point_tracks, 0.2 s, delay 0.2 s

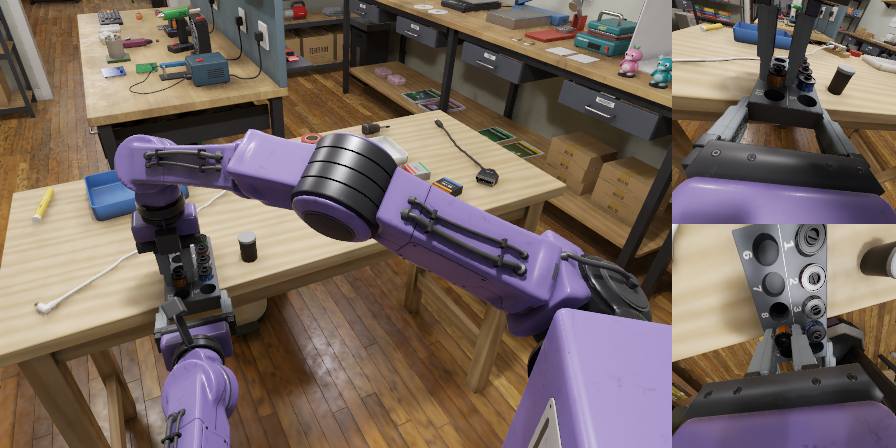R -264 84 783, -1 81 58, 95 -18 26, 24. L -234 138 772, -30 -38 88, 95 -18 25, 88. Camera 575, 0 -81 -58
0: (163.1, 214.4, 0.713)
1: (164.6, 275.8, 0.777)
2: (191.5, 270.4, 0.788)
10: (197.1, 350.5, 0.667)
11: (226.7, 298.8, 0.786)
12: (160.2, 313.3, 0.759)

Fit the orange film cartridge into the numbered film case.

0: (163.8, 216.6, 0.715)
1: (166.9, 277.2, 0.780)
2: (190.1, 272.6, 0.790)
10: (197.1, 350.5, 0.667)
11: (223.8, 299.4, 0.785)
12: (163.4, 312.7, 0.760)
